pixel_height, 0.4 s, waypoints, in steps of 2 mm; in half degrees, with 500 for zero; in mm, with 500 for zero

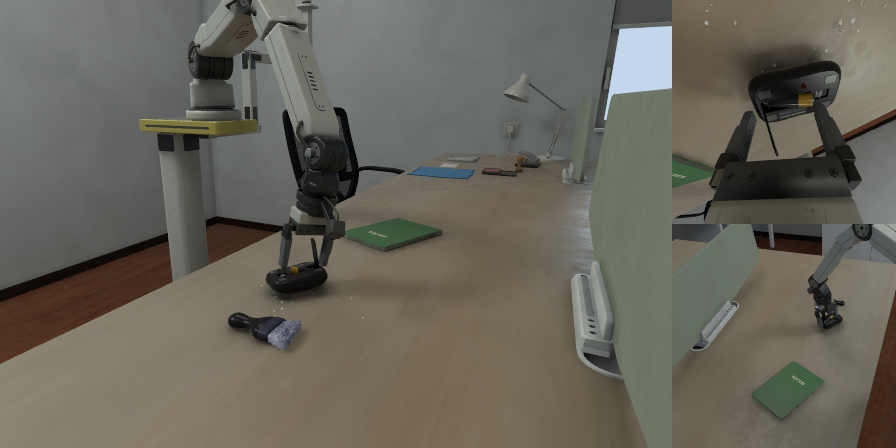R -54 271 717, -20 98 3, -85 -16 -50, 68. Camera 1071, 0 28 96, 100 -1 0

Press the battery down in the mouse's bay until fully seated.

R303260398500500500496
